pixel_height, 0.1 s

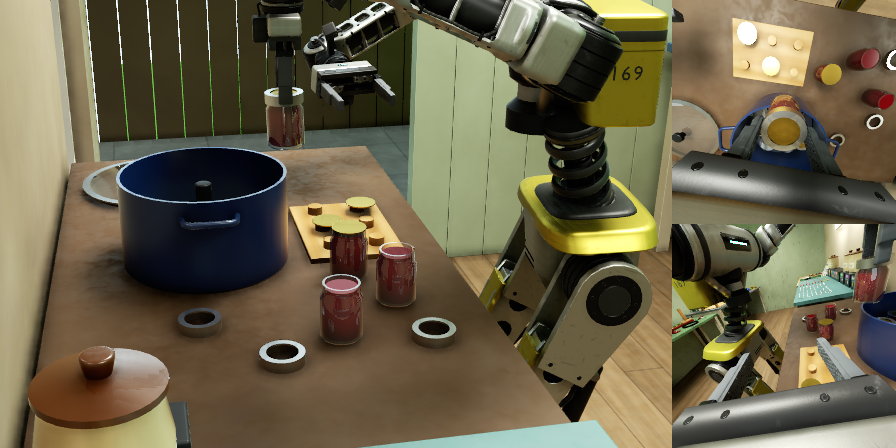R 51 445 1652, 38 17 -91, -92 0 -38, 88. L -78 371 1435, 0 100 0, 11 0 -99, 57. Base. Camera 637, 0 38 92, 100 0 0

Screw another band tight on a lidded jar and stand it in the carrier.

R367098191500499500500 L256091262500450501494 B500500500
